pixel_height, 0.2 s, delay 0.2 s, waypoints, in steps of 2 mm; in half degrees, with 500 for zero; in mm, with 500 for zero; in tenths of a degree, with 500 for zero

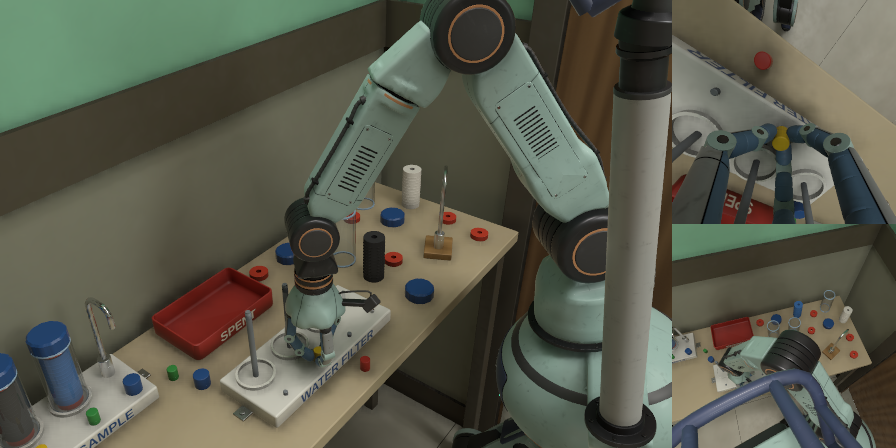R -48 747 761, 0 100 0, -57 0 -82, 11, tips 0 -17 146, 10 6 145, -10 6 145. Base. Camera 1619, -1 54 84, 100 2 0

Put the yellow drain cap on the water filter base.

R317359429500500500489t500517491i481487486m520486486 B500500500
